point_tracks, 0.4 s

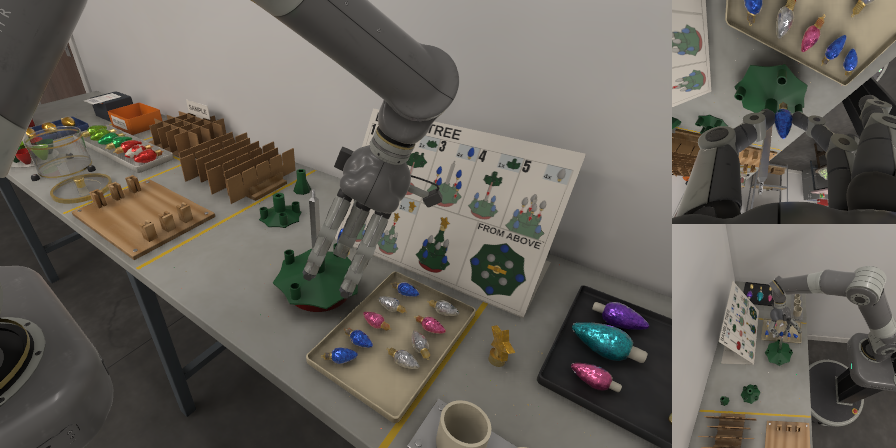R 18 25 708, -33 73 60, -27 54 -80, 21, tips 0 -24 175, 30 104 172, 0 20 178, -30 103 172. Base. Camera 571, -2 -83 -56
0: (372.5, 182.1, 0.635)
1: (348.3, 231.3, 0.724)
2: (342.4, 245.1, 0.692)
3: (0.000, -0.024, 0.175)
4: (0.030, 0.104, 0.172)
5: (0.000, 0.020, 0.178)
6: (-0.030, 0.103, 0.172)
base: (0.000, 0.000, 0.000)

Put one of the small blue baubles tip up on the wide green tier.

0: (370.5, 163.0, 0.734)
1: (343.1, 215.7, 0.798)
2: (346.4, 223.2, 0.777)
3: (0.000, -0.021, 0.174)
4: (0.030, 0.100, 0.174)
5: (0.000, 0.013, 0.175)
6: (-0.030, 0.100, 0.174)
